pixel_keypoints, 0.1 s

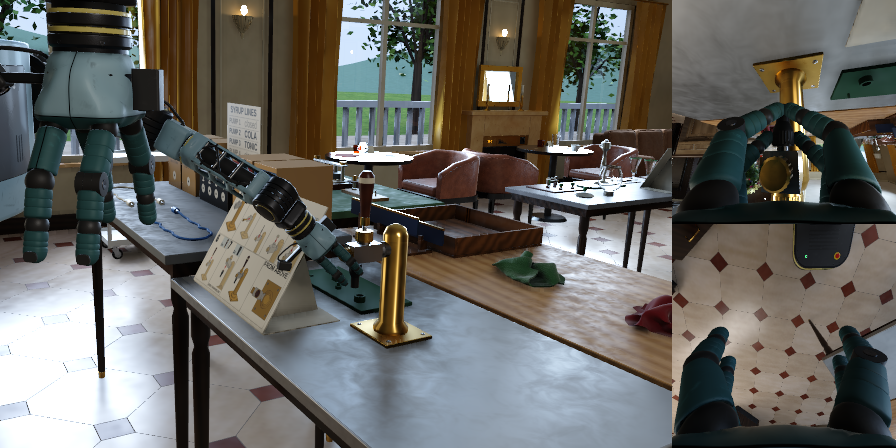R -189 1 534, -4 98 22, 5 -22 98, 112, tips 19 -66 131, 19 66 131, -19 66 131, -19 -66 131. L 23 100 1371, 63 66 41, -34 -24 91, 0, tips 19 6 130, 19 -7 131, -19 -19 132, -19 17 131. Base. Camera 544, 4 -98 -22

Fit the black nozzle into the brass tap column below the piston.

R256269499225530499291476499i500500500 L477516487509569497514573498t500497499i500504498m500508498r500494498 B500500500
